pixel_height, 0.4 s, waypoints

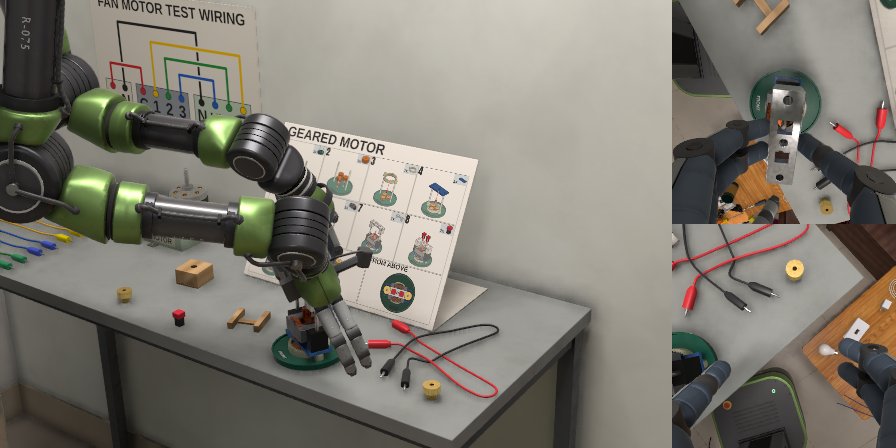R -15 751 1333, 32 94 10, 30 0 -95, 94, tips 0 -56 145, 12 55 146, -12 55 146. L -71 726 1487, -3 100 0, 90 3 43, 21, tips 0 19 145, 12 -19 146, -12 -19 146. Base. Camera 855, -1 39 92, 100 4 0

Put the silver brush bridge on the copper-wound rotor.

R343342104500500500501t500500500i500500500m500500500 L306286117500500500486t500493498i500507498m500506498
